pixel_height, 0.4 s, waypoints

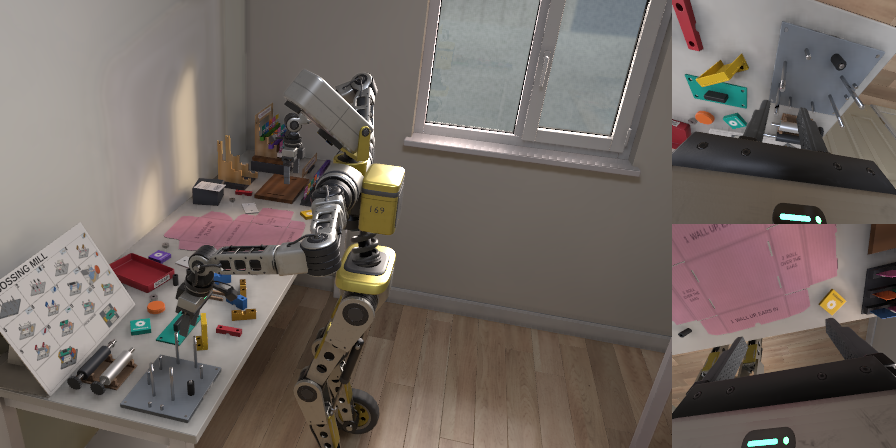R -119 841 2114, 0 100 0, 22 0 98, 110. L -322 923 1241, -25 97 5, -23 -1 -97, 38. Base. Camera 1072, 3 44 90, 100 -6 0

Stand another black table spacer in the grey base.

R290174231 L188299122498500490500 B500500500
